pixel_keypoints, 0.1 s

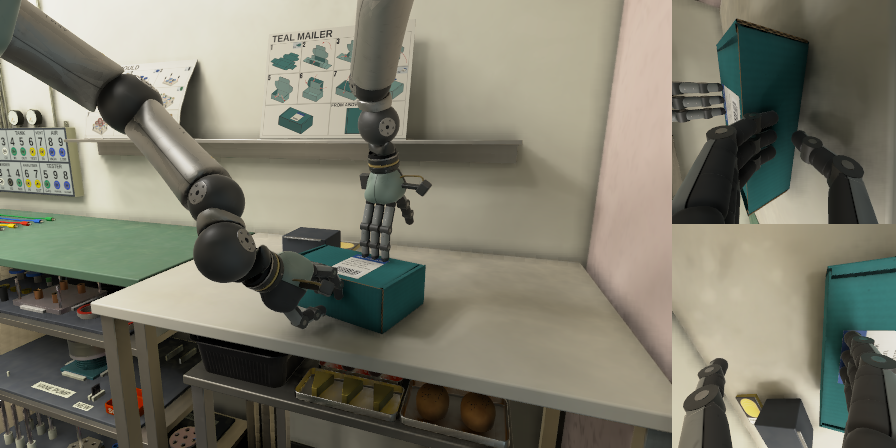R 120 21 830, 18 88 44, -58 46 -68, 126, tips 0 -76 145, 23 75 146, 0 74 146, -23 74 147. L -23 130 681, 50 40 76, -34 91 -26, 16, tips 0 18 145, 23 -16 147, 0 -16 146, -23 -16 146. Base. Camera 315, 0 -98 -21

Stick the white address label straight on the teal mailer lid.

R545442489568497488535547492t500500500i500499500m500500500r500499500 L443580499481628498489594500t500500500i500500500m500500501r500500500 B500500500
